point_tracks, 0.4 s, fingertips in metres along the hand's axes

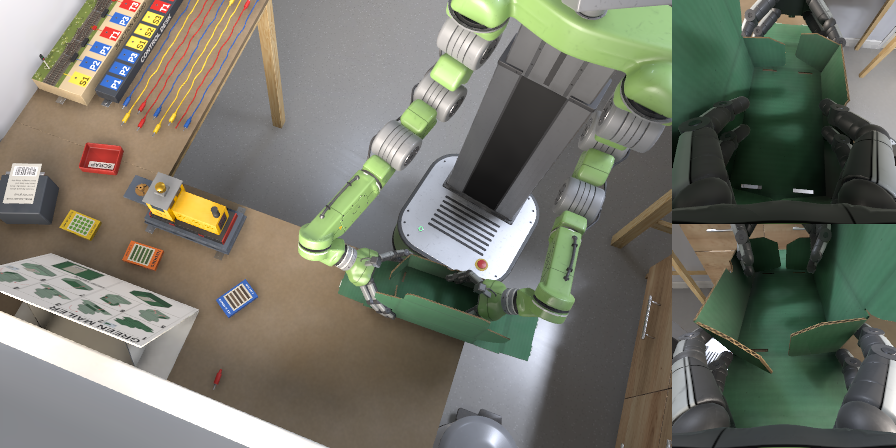R 157 157 1489, 82 46 34, -33 87 -36, 126, tips 19 -83 140, 18 81 141, -18 72 145, -18 -73 145. L 279 183 1442, -72 6 69, 28 -89 37, 77, tips 18 47 147, 18 -47 147, -18 -50 146, -18 56 147. Base. Camera 2281, 2 -38 -92
0: (359.0, 264.5, 1.448)
1: (405.9, 259.4, 1.516)
2: (388.7, 312.2, 1.462)
3 thumb: (0.019, -0.083, 0.140)
4 index: (0.018, 0.081, 0.141)
5 middle: (-0.018, 0.072, 0.145)
6 ring: (-0.018, -0.073, 0.145)
10: (494.6, 299.8, 1.359)
11: (453.9, 279.7, 1.460)
12: (445.5, 317.1, 1.424)
13 thumb: (0.018, 0.047, 0.147)
14 index: (0.018, -0.047, 0.147)
15 middle: (-0.018, -0.050, 0.146)
16 ring: (-0.018, 0.056, 0.147)
base: (0.000, 0.000, 0.000)

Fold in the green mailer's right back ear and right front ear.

0: (357.1, 264.1, 1.454)
1: (405.4, 258.8, 1.516)
2: (387.9, 311.5, 1.463)
3 thumb: (0.019, -0.078, 0.144)
4 index: (0.018, 0.077, 0.145)
5 middle: (-0.018, 0.071, 0.148)
6 ring: (-0.018, -0.070, 0.147)
10: (534.2, 303.5, 1.308)
11: (488.9, 280.6, 1.406)
12: (479.8, 319.3, 1.370)
15 middle: (-0.018, -0.047, 0.146)
16 ring: (-0.018, 0.047, 0.147)
